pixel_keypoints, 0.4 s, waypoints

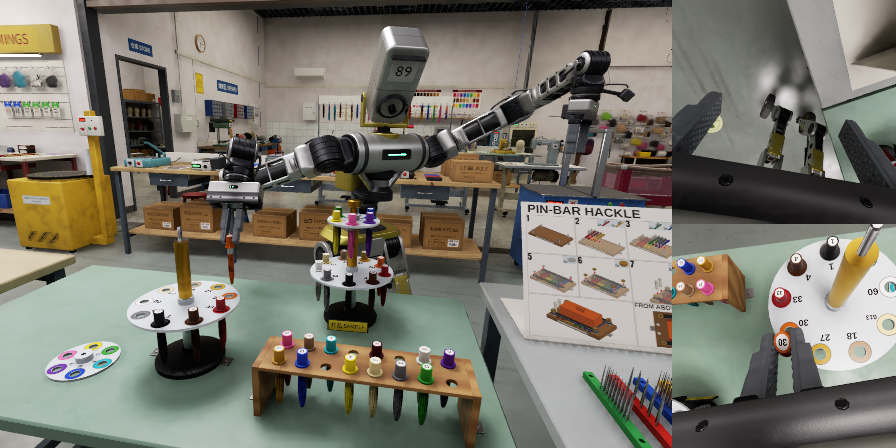R -223 29 753, -3 94 -34, -100 -3 2, 13. L 639 -201 953, -2 97 25, -70 17 -70, 110. Base. Camera 477, 2 -97 -26

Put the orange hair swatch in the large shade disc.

R399450480399529480385529479 B500500500
